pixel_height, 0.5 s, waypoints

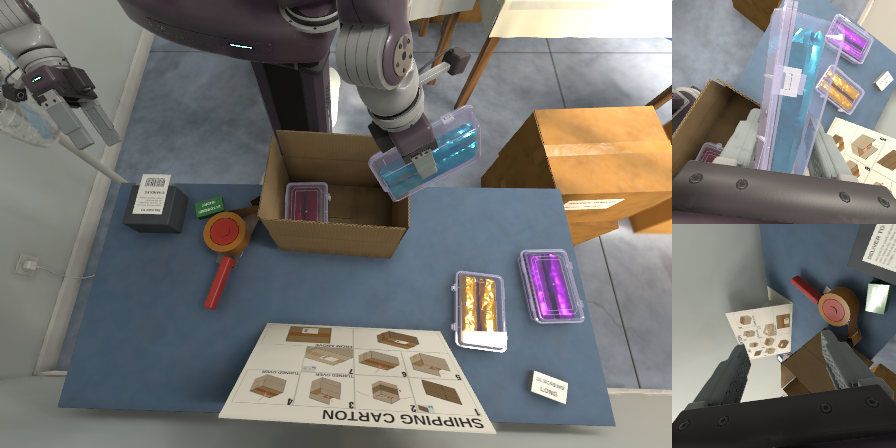R -456 501 355, 42 59 -69, -12 79 60, 81. L 127 455 282, 41 91 1, 30 -12 -95, 51. Base. Camera 825, -2 94 34, 100 2 0

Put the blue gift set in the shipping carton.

R097138324 L401150374541594486495 B500500500
